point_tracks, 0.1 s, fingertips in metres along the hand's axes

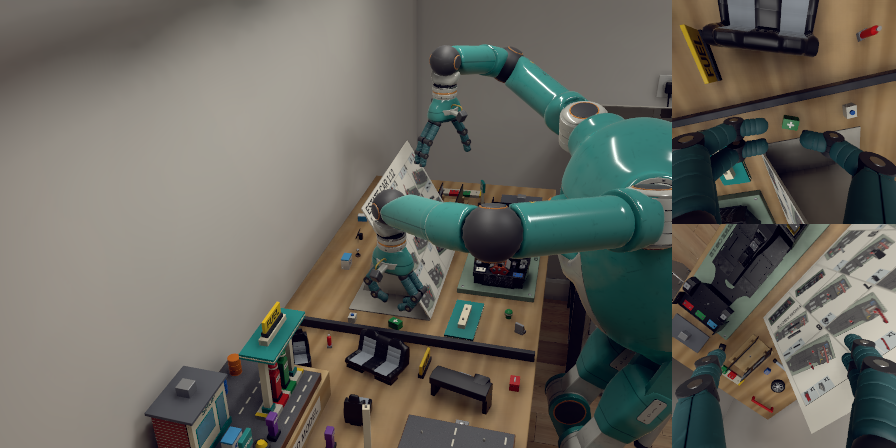R 274 -180 1701, 6 89 46, -87 27 -41, 126, tips 0 -75 146, 12 74 147, -12 74 147. L 124 171 1429, 8 87 49, -82 -22 52, 30, tips 0 24 129, 12 -23 131, -12 -23 130. Base. Camera 1688, -6 -89 -46
0: (443.6, 106.3, 1.646)
1: (465.7, 145.4, 1.731)
2: (419.5, 158.8, 1.671)
3 thumb: (0.000, -0.075, 0.146)
4 index: (0.012, 0.074, 0.147)
5 middle: (-0.012, 0.074, 0.147)
10: (391.4, 255.6, 1.370)
11: (383.1, 299.9, 1.442)
12: (403.7, 306.6, 1.416)
13 thumb: (0.000, 0.024, 0.129)
14 index: (0.012, -0.023, 0.131)
15 middle: (-0.012, -0.023, 0.130)
base: (0.000, 0.000, 0.000)

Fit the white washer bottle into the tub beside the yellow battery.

0: (443.6, 106.0, 1.646)
1: (465.7, 145.2, 1.731)
2: (419.5, 158.5, 1.671)
10: (365.4, 249.7, 1.402)
11: (357.3, 294.4, 1.471)
12: (378.8, 298.6, 1.451)
13 thumb: (0.000, 0.024, 0.130)
